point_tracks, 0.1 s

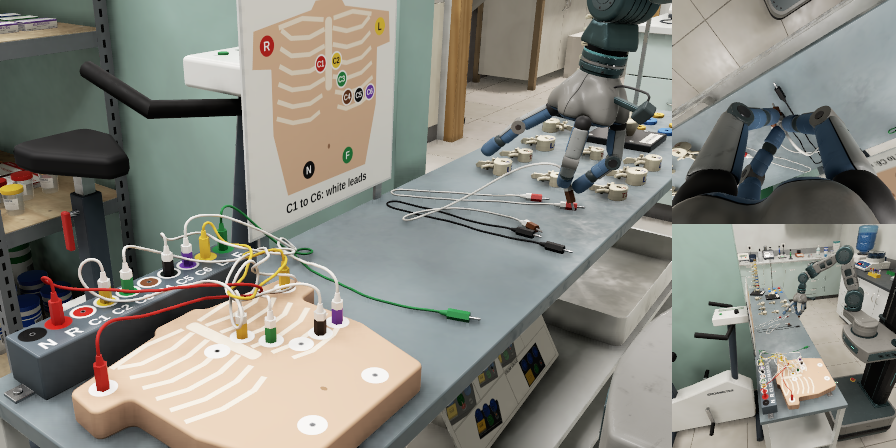R 339 -69 1050, -15 88 45, -92 -29 27, 121, tips 0 -21 158, 10 0 153, 0 119 142, -10 0 154. Base. Camera 459, 0 -92 -39
0: (589.8, 98.0, 0.996)
1: (613.3, 189.6, 1.030)
2: (517.3, 163.2, 1.069)
3: (0.000, -0.021, 0.158)
4: (0.010, 0.000, 0.153)
5: (0.000, 0.119, 0.142)
6: (-0.010, 0.000, 0.154)
base: (0.000, 0.000, 0.000)

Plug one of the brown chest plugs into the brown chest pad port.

0: (585.0, 80.4, 0.953)
1: (605.0, 177.1, 0.992)
2: (506.4, 147.3, 1.022)
4: (0.000, 0.000, 0.148)
6: (0.000, 0.000, 0.148)
